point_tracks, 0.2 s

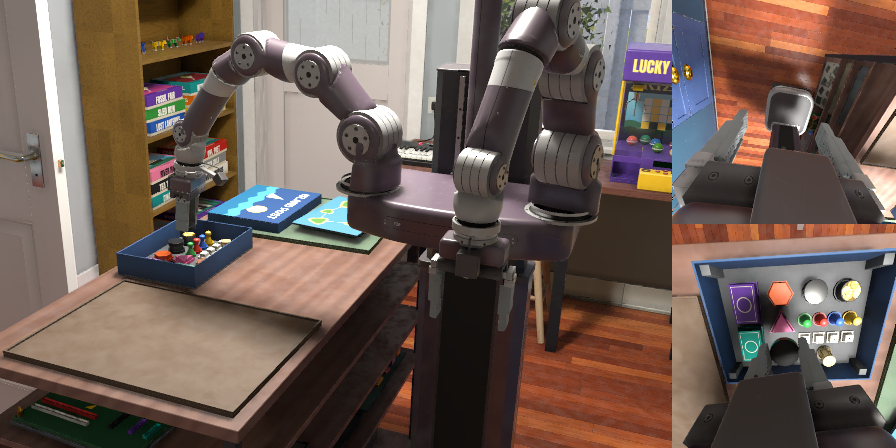R -358 -3 1837, -11 93 36, 24 -32 92, 38. L 202 137 1169, -1 94 34, -92 -15 36, 94. Base. Camera 738, 2 -94 -34
0: (187.8, 174.0, 1.794)
1: (180.4, 225.6, 1.810)
2: (190.5, 217.8, 1.863)
10: (473.9, 239.3, 1.128)
11: (431.8, 305.8, 1.190)
12: (505.3, 319.9, 1.149)
base: (0.000, 0.000, 0.000)

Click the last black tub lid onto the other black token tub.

0: (187.5, 168.5, 1.849)
1: (181.0, 217.8, 1.871)
2: (190.0, 211.8, 1.914)
10: (473.9, 239.3, 1.128)
11: (431.7, 305.8, 1.190)
12: (505.3, 319.9, 1.149)
